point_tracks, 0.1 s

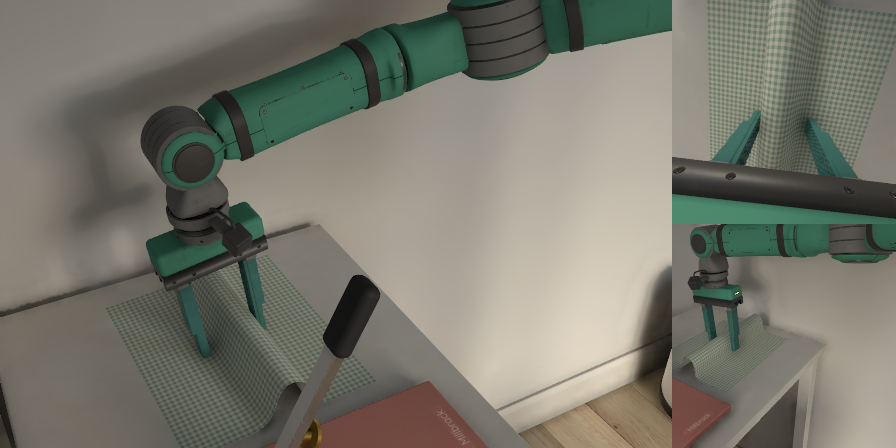R -134 137 1008, 11 80 59, -86 37 -34, 66. Camera 1432, -1 -84 -55
0: (210.3, 258.1, 0.937)
1: (260.0, 317.5, 1.023)
2: (198.4, 345.8, 0.993)

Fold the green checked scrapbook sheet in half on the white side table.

0: (212.3, 265.1, 0.942)
1: (263.3, 321.0, 1.027)
2: (208.0, 349.4, 1.003)
